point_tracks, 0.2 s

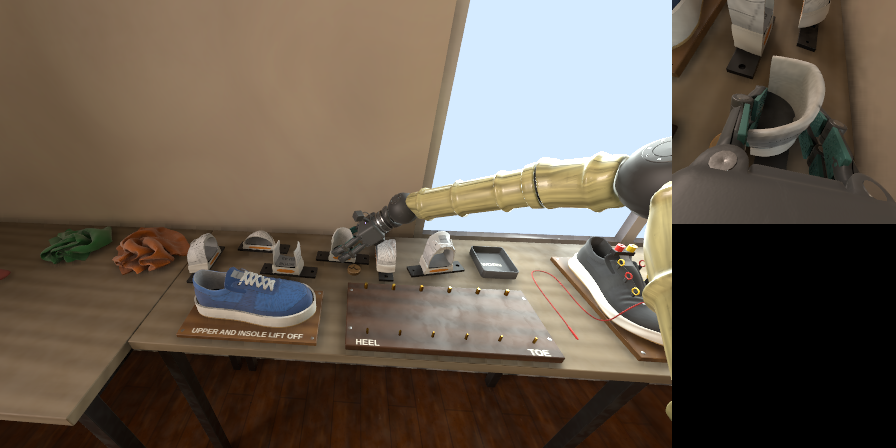R 19 75 876, -73 52 45, 12 -54 83, 53. Camera 564, 0 -84 -55
0: (371.3, 227.6, 0.823)
1: (339.7, 254.6, 0.846)
2: (342.2, 240.2, 0.906)

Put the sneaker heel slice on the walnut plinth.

0: (371.2, 226.4, 0.819)
1: (339.7, 252.5, 0.847)
2: (341.8, 240.1, 0.899)
